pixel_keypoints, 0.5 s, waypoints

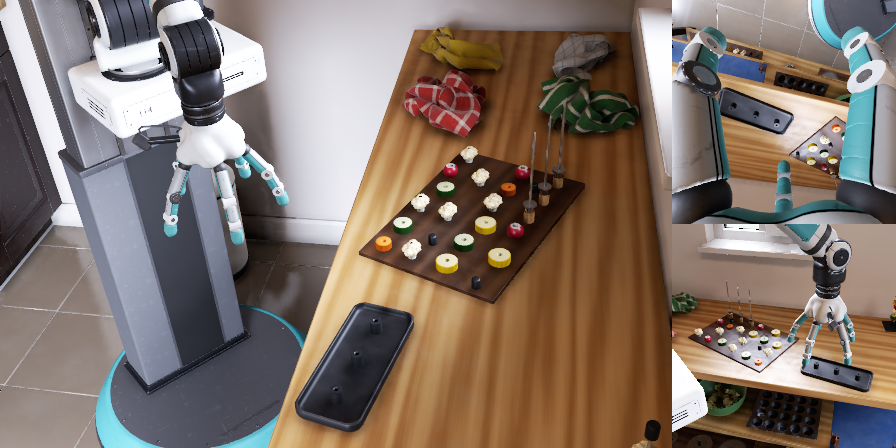R -172 -32 1257, 9 80 59, 79 -42 45, 158, tips 0 -90 147, 85 -28 147, 53 73 147, -53 73 147, -85 -28 147. Base. Camera 1797, -8 -80 -59

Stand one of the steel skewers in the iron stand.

R379364501342502501440432501 B537562500
